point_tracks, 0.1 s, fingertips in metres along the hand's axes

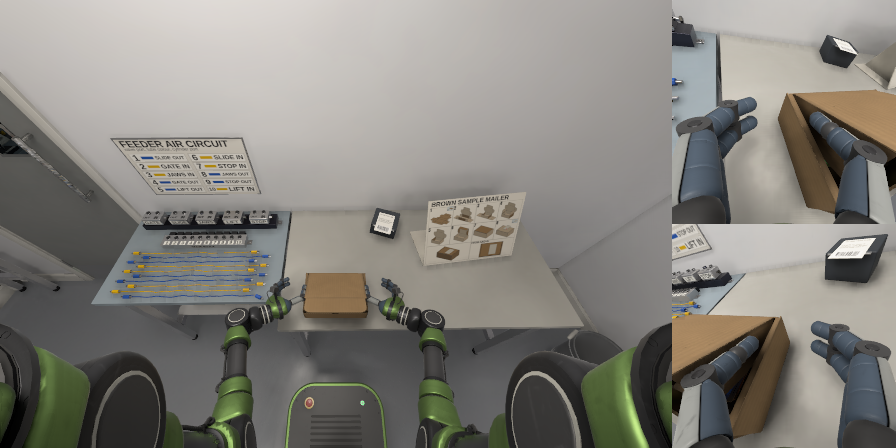R 151 235 929, -36 -43 83, 93 -16 33, 58, tips 0 -37 145, 12 37 147, -12 38 147. L -155 233 930, 38 -42 82, 92 17 -34, 58, tips 0 37 145, 12 -38 146, -12 -37 147. Base. Head 0 52. Camera 1782, 0 -61 -79
0: (392.3, 307.5, 0.830)
1: (365.6, 287.5, 0.916)
2: (383.5, 282.4, 0.942)
3 thumb: (0.000, -0.037, 0.145)
4 index: (0.012, 0.037, 0.147)
5 middle: (-0.012, 0.038, 0.147)
10: (275.9, 306.5, 0.831)
11: (303.3, 287.0, 0.916)
12: (285.5, 281.7, 0.943)
13 thumb: (0.000, 0.037, 0.145)
14 index: (0.012, -0.038, 0.146)
15 middle: (-0.012, -0.037, 0.147)
base: (0.000, 0.000, 0.000)
head: (-0.001, 0.909)

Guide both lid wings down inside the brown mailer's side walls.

0: (392.1, 306.2, 0.828)
1: (363.6, 286.7, 0.913)
2: (385.0, 280.8, 0.942)
3 thumb: (0.000, -0.052, 0.146)
4 index: (0.012, 0.038, 0.147)
10: (276.1, 305.4, 0.828)
11: (305.1, 286.6, 0.912)
12: (284.1, 280.3, 0.943)
13 thumb: (0.000, 0.051, 0.145)
14 index: (0.012, -0.038, 0.147)
15 middle: (-0.012, -0.038, 0.147)
head: (-0.003, 0.910)
